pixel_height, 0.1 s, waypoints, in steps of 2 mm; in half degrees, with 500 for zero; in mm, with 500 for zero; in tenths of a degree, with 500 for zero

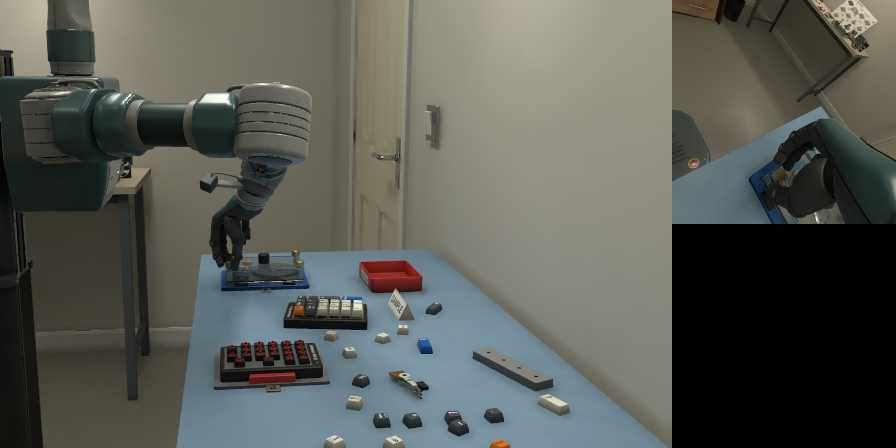R -199 343 1335, 0 100 0, -62 0 79, 21, tips 15 29 124, 24 65 125, 6 64 126, -10 40 66, -21 39 60. Base. Camera 1246, 0 20 98, 100 -1 0

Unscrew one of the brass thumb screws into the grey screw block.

R228261451500499500495t500504500i500496500m500494499r500500500l500501499 B500499500
